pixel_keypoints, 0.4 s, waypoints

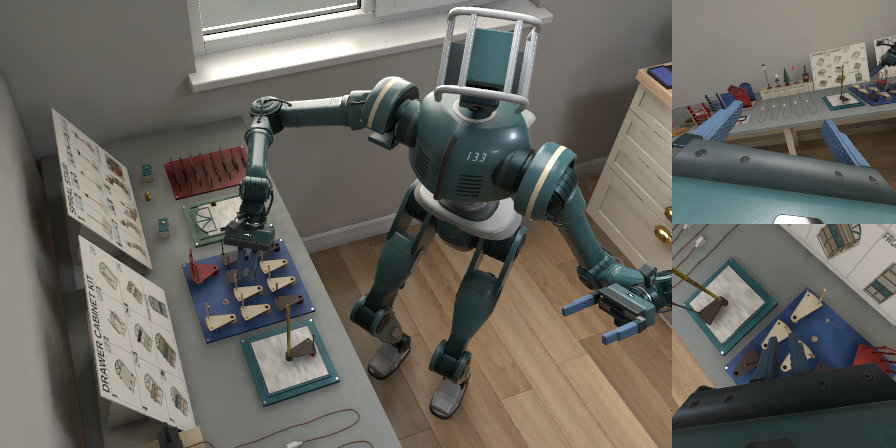R -217 123 1650, -13 97 22, -98 -16 10, 15. L 506 200 1385, -91 32 -25, -36 -34 87, 110. Base. Camera 1411, 4 -69 -73

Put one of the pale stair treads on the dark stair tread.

R413512508415584508401581508 L796616500 B500500500
